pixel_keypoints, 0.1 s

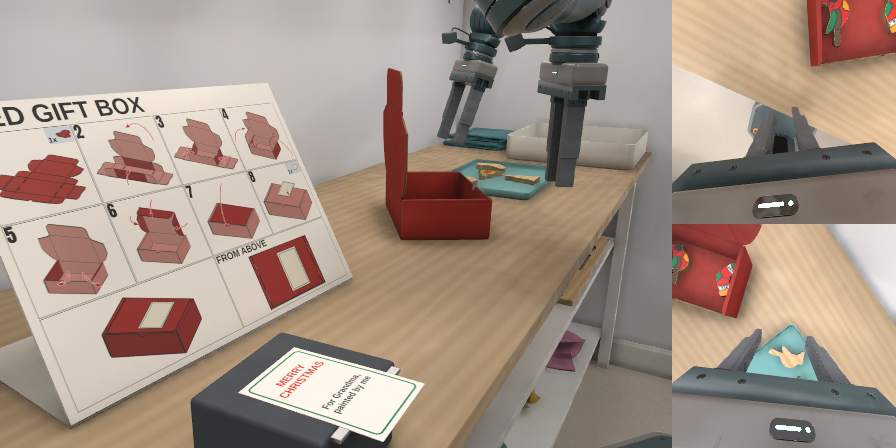R 258 -197 1321, -29 93 22, -20 -28 94, 82. L 337 -72 891, 0 96 29, -3 -29 96, 30. Base. Camera 315, 0 -96 -29

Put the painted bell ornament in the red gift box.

R643288542643368540614360530 L730307500 B500500500
